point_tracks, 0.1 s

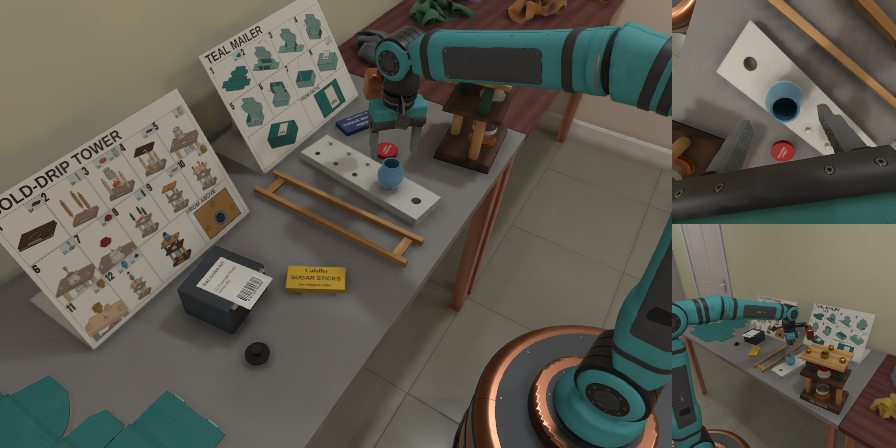R 124 -160 1124, 0 69 72, -97 16 -16, 78. Camera 821, 0 -70 -72
0: (397.5, 101.4, 1.038)
1: (414.1, 145.9, 1.132)
2: (370.8, 152.4, 1.117)

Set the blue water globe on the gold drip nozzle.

0: (397.1, 103.1, 1.040)
1: (413.5, 147.6, 1.134)
2: (370.4, 153.9, 1.119)
